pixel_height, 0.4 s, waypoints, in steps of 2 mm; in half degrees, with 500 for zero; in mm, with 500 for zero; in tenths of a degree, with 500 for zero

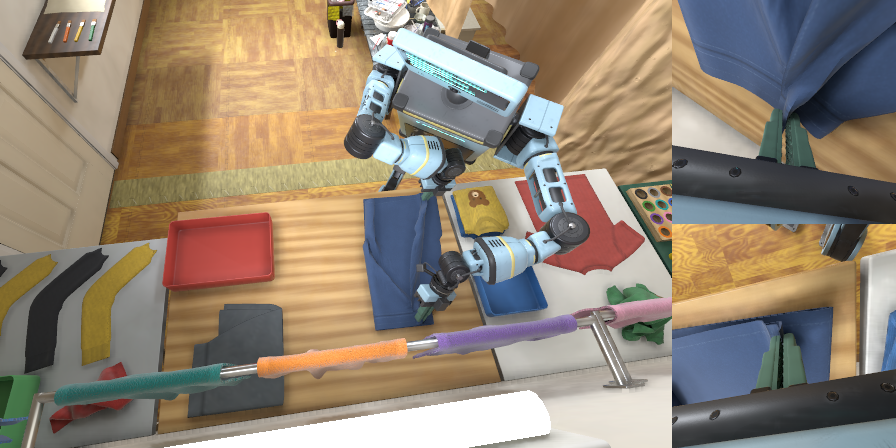R 358 1023 610, -13 99 -1, 98 13 13, 2. L 287 1017 172, -30 80 -52, 90 41 13, 6. Base. Camera 1835, 2 90 43, 100 -2 0

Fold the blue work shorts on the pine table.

R425197402499500500498 L420316407500500502501 B500500500
